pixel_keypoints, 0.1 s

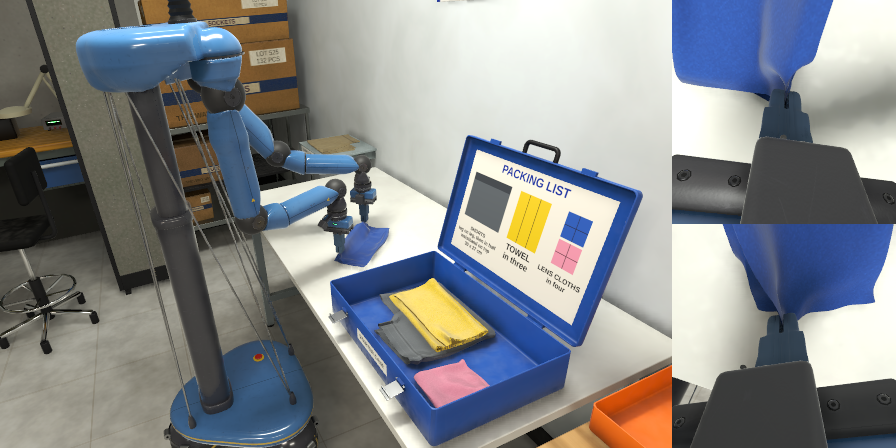R 15 87 1650, 7 90 43, 91 11 -39, 2. L 115 -24 1864, 8 90 43, -91 -11 40, 2. Base. Camera 850, -7 -90 -43

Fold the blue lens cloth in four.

R501488500501534498505534501 L526447500524488501531490498 B500500500
